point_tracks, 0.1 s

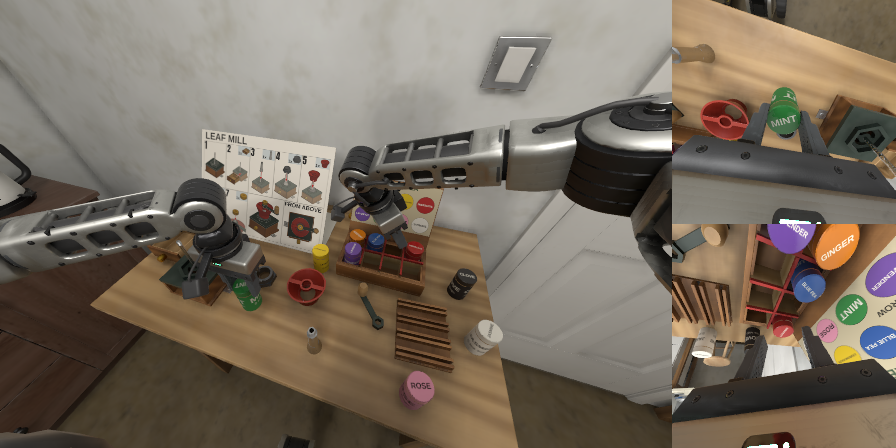R 139 23 522, 47 55 69, -27 -66 70, 49. L -187 127 455, 0 73 68, -96 -18 20, 40. Base. Head 9 43. Camera 514, 0 -73 -68
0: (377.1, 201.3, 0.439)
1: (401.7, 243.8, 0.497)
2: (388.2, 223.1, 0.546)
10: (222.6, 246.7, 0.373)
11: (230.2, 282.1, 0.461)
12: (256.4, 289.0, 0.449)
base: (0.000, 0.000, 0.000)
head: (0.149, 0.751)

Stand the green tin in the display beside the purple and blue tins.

0: (405.5, 207.5, 0.400)
1: (422.8, 254.5, 0.463)
2: (404.7, 231.9, 0.511)
10: (247.4, 228.8, 0.369)
11: (251.2, 269.7, 0.453)
12: (275.1, 273.0, 0.448)
head: (0.152, 0.750)
